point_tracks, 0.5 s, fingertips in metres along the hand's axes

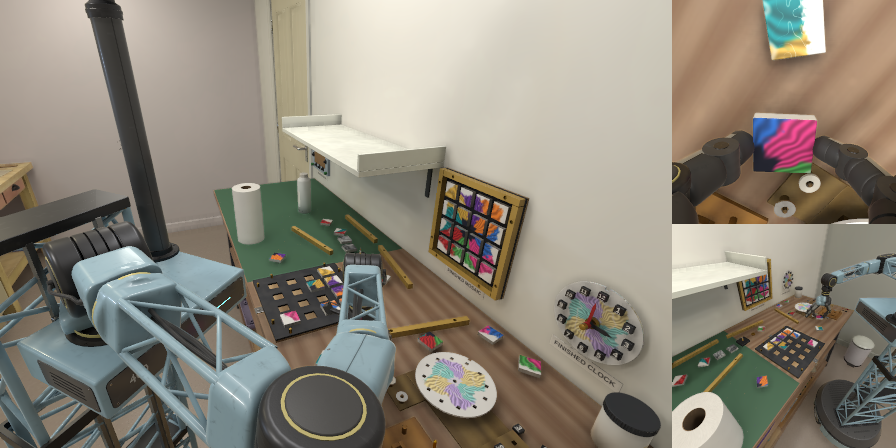R 59 355 892, 0 90 44, 55 -37 75, 49, tips 0 -38 176, 30 110 169, 0 35 178, -30 110 169. Base. Camera 1734, 1 -91 -42
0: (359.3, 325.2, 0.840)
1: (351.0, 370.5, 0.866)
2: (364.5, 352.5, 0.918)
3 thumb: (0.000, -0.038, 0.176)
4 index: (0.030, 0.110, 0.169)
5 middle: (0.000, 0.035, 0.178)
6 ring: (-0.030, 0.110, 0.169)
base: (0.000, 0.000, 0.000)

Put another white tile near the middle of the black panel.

0: (336.4, 293.8, 0.932)
1: (338.4, 335.3, 0.959)
2: (333.3, 322.2, 1.006)
3 thumb: (0.000, -0.032, 0.175)
4 index: (0.030, 0.100, 0.174)
5 middle: (0.000, 0.027, 0.177)
6 ring: (-0.030, 0.101, 0.173)
